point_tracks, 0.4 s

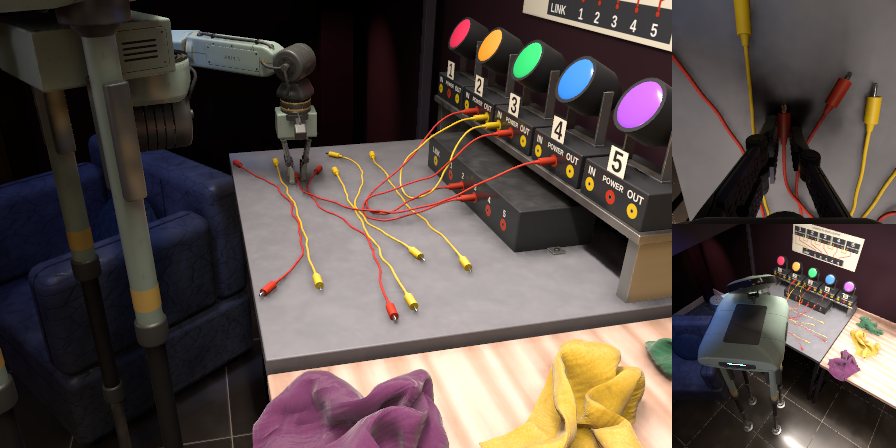R -86 -112 1360, -1 87 50, 98 -8 16, 12. Base. Camera 516, 0 -90 -44
0: (295.0, 121.0, 1.300)
1: (288.9, 172.9, 1.357)
2: (303.3, 172.0, 1.363)
base: (0.000, 0.000, 0.000)

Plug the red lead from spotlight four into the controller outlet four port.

0: (299.2, 101.0, 1.274)
1: (295.7, 154.6, 1.332)
2: (305.0, 154.1, 1.335)
